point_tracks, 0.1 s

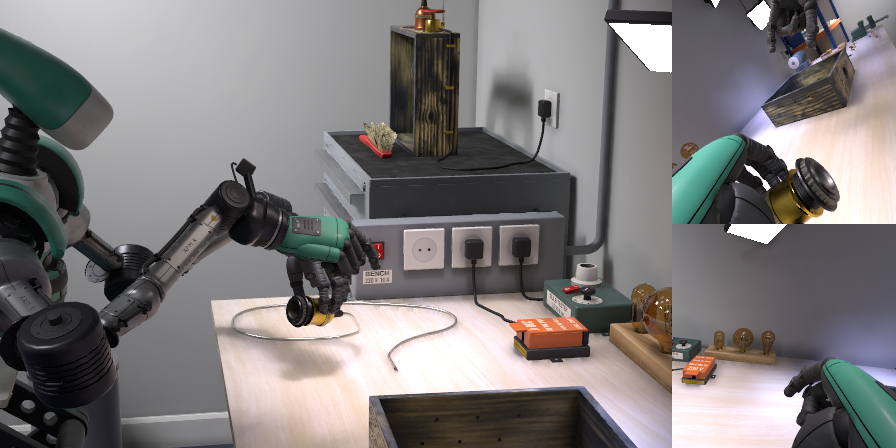R 13 68 1626, 35 66 67, 94 -28 -22, 53, tips 15 -1 125, 15 91 125, 6 43 75, -10 40 66, -21 39 60. L -33 141 1872, 16 98 -14, -62 21 76, 40, tips 16 -19 124, 21 -73 126, 5 -75 125, -12 -68 122, -28 -70 109. Camera 1455, 0 -97 -24
0: (314.4, 214.9, 1.546)
1: (320.7, 276.5, 1.634)
2: (368.0, 263.1, 1.618)
3: (0.015, -0.001, 0.125)
4: (0.015, 0.091, 0.125)
5: (0.006, 0.043, 0.075)
6: (-0.010, 0.040, 0.066)
7: (-0.021, 0.039, 0.060)
10: (304.2, 236.8, 1.889)
11: (304.3, 309.8, 1.895)
12: (326.1, 304.4, 1.849)
13: (0.016, -0.019, 0.124)
14: (0.021, -0.073, 0.126)
15: (0.005, -0.075, 0.125)
16: (-0.012, -0.068, 0.122)
17: (-0.028, -0.070, 0.109)

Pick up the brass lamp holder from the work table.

0: (306.5, 210.0, 1.563)
1: (312.1, 268.8, 1.653)
2: (355.8, 259.3, 1.637)
3: (0.015, 0.005, 0.125)
4: (0.015, 0.086, 0.126)
5: (0.006, 0.043, 0.074)
6: (-0.010, 0.040, 0.065)
7: (-0.021, 0.039, 0.059)
10: (306.5, 233.0, 1.885)
11: (309.4, 305.5, 1.868)
12: (329.2, 298.2, 1.840)
13: (0.017, -0.039, 0.120)
14: (0.020, -0.061, 0.123)
15: (0.004, -0.070, 0.124)
17: (-0.028, -0.069, 0.109)
